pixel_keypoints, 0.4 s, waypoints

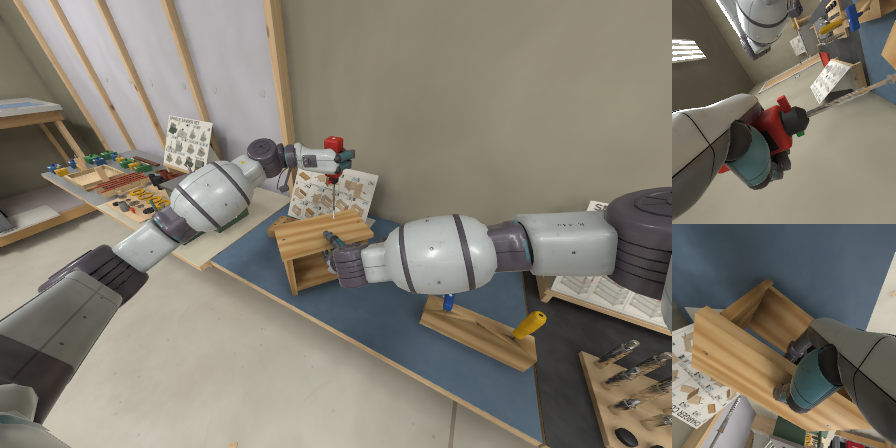R -29 52 732, -40 -56 73, 1 79 61, 11, tips 23 40 153, 32 72 154, 7 72 154. L 48 -206 680, 75 -36 55, -65 -32 69, 0, tips 13 -56 140, 27 -38 131, 8 -43 97. Base. Head 18 37. Camera 1448, 0 -80 -60

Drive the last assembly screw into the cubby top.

R506560500490519504490525495t509538483i497473487m500490496 L509410521533397518539399519t505481492i499503497m501505495 B500500500
